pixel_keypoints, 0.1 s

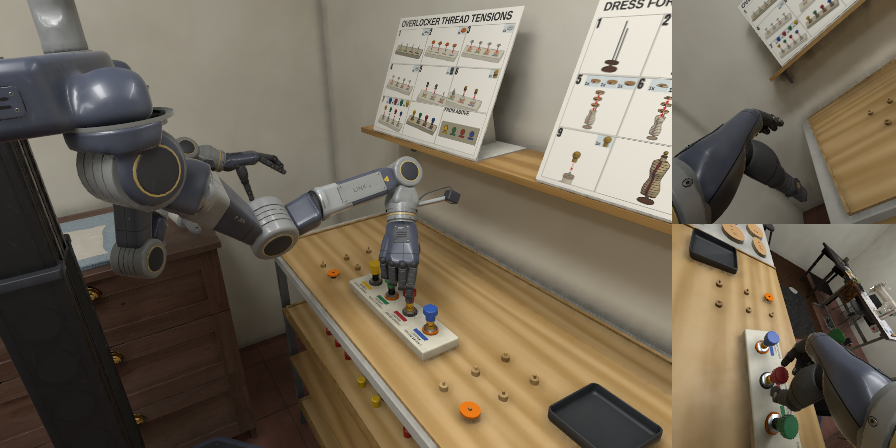R 150 134 897, 9 91 41, -18 42 -89, 21, tips 15 22 124, 15 73 126, 6 43 74, -10 40 66, -21 39 60. L -198 -115 1250, 52 67 53, -74 67 -11, 96, tips 15 12 123, 21 -106 124, 4 -106 125, -13 -107 122, -28 -104 102. Base. Camera 589, -8 -91 -41

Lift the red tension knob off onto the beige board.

R571518499572587502571606495t500500500i500500500m500501500r500500500l501500499 L403391500415458500445419500
